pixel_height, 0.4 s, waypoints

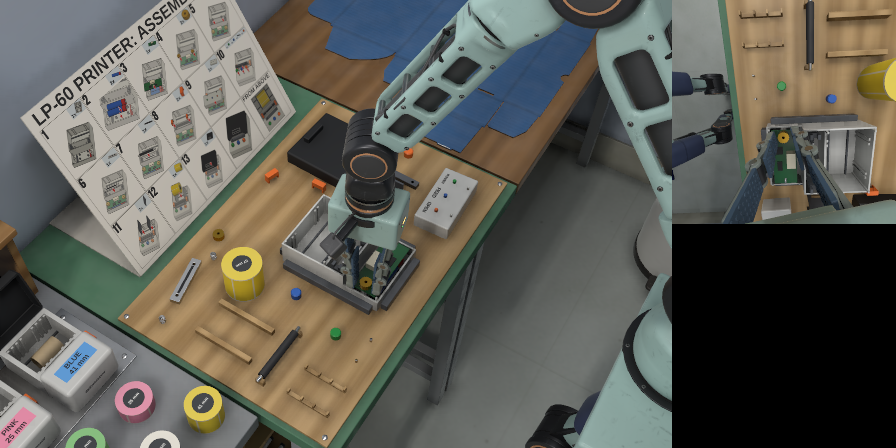R 44 1040 703, 0 100 0, -94 0 34, 26. Base. Camera 1093, 0 79 61, 100 0 0

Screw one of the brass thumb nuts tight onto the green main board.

R365276052500423500486
